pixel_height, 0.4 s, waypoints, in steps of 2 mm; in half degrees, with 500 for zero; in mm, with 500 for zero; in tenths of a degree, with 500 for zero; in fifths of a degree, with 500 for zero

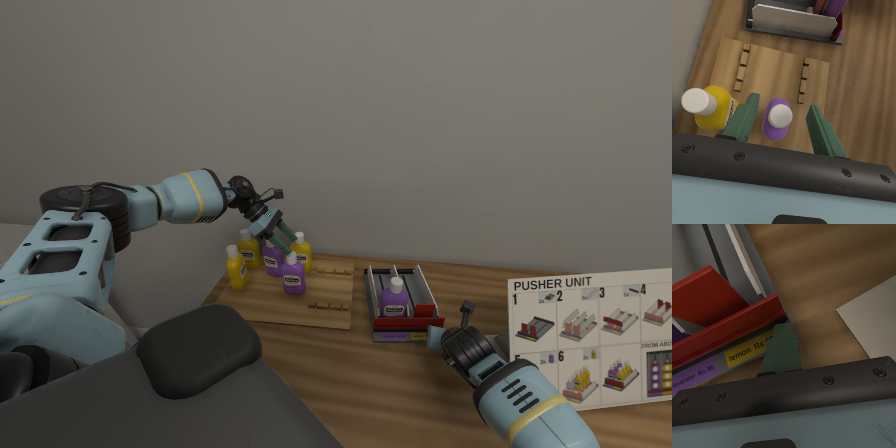R 290 605 413, 16 73 66, 97 1 -24, 0. L -138 429 595, 63 77 -7, -11 0 -99, 56. Base. Head 41 31. Camera 1433, 0 52 86, 100 0 0

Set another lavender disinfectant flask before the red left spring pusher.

R440336409498500501500 L290252484500500500500 B500500500
